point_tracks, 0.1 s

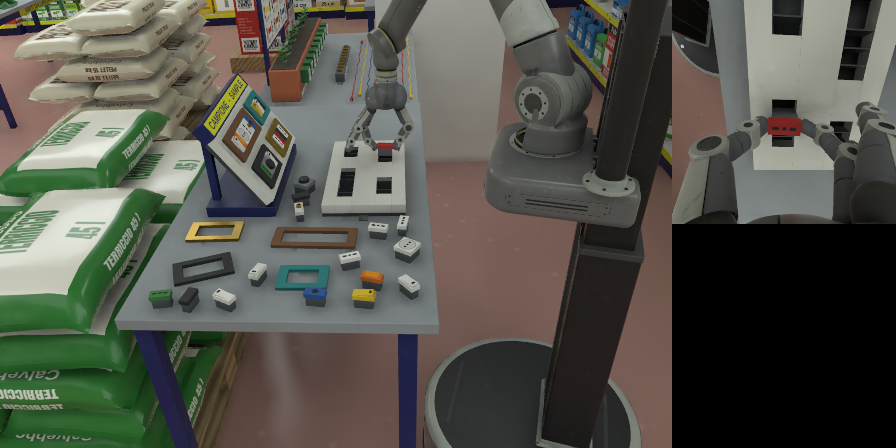R 139 -228 1600, 3 89 46, -99 -3 11, 39, tips 0 -32 175, 30 101 174, 0 30 178, -30 101 174. Base. Camera 773, -7 -83 -55
0: (384.9, 99.8, 1.545)
1: (394.9, 142.1, 1.596)
2: (373.9, 141.9, 1.603)
3: (0.000, -0.032, 0.175)
4: (0.030, 0.101, 0.174)
5: (0.000, 0.030, 0.178)
6: (-0.030, 0.101, 0.174)
base: (0.000, 0.000, 0.000)

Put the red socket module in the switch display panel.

0: (385.8, 100.5, 1.548)
1: (392.4, 142.8, 1.601)
2: (376.7, 142.5, 1.605)
3: (0.000, -0.016, 0.171)
5: (0.000, 0.008, 0.170)
